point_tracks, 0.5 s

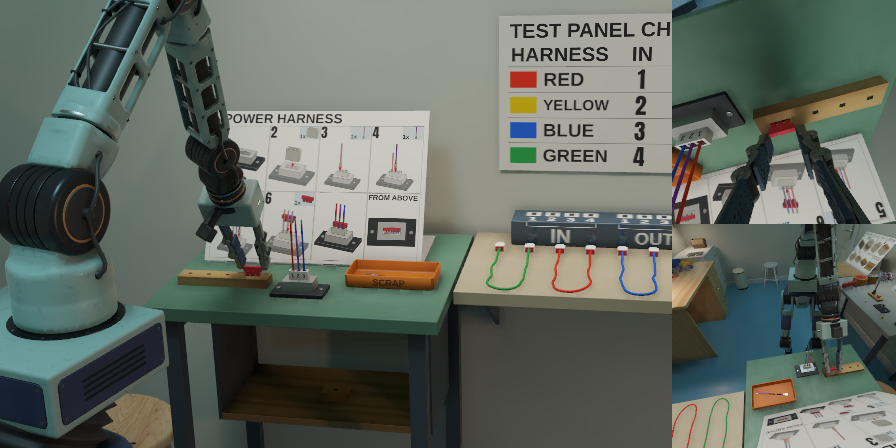R -151 60 2009, 17 63 76, -97 -4 24, 33. Base. Camera 699, -5 -95 -30
0: (235.0, 213.7, 1.918)
1: (264.8, 257.0, 2.002)
2: (236.7, 255.7, 2.015)
base: (0.000, 0.000, 0.000)

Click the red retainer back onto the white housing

0: (266.2, 181.0, 1.913)
1: (291.1, 225.6, 1.999)
2: (270.0, 224.8, 2.009)
